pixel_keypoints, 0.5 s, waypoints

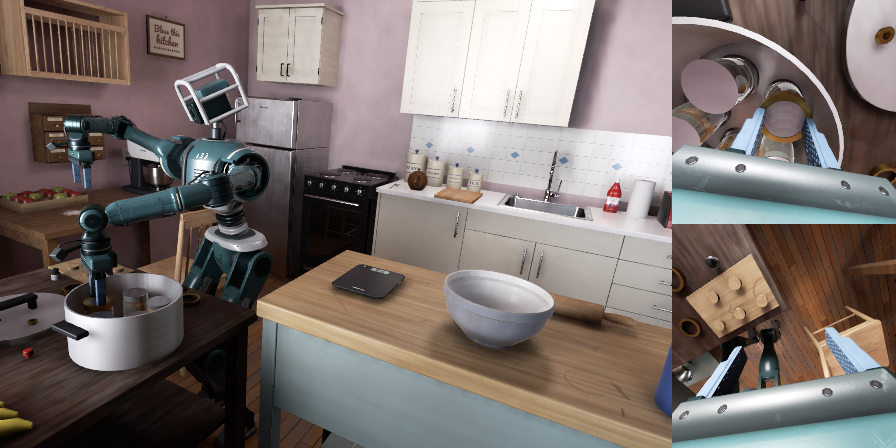R -932 -153 1577, -7 96 27, -73 -24 64, 100. L -608 185 1098, -9 96 25, -66 -25 71, 48. Base. Camera 633, 8 -96 -27

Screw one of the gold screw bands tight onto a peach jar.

R244388498252441498241432498 L260536497260594502267611496 B500500500
